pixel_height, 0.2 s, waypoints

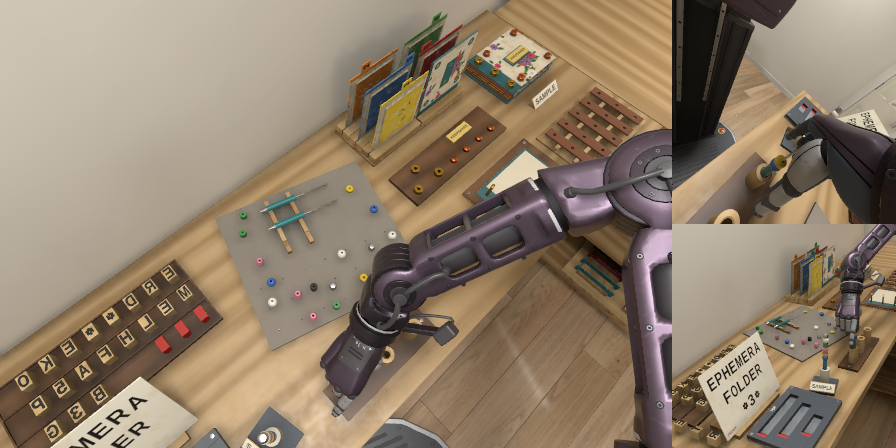R 47 643 61, 5 100 -8, -61 -3 -79, 58, tips 13 -8 104, 13 87 104, 6 37 62, -8 33 55, -18 33 49. Camera 737, 3 90 43, 100 -3 0

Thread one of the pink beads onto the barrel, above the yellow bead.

R340364096500498499481t500512501i500484501m500501499r500500500l500500501
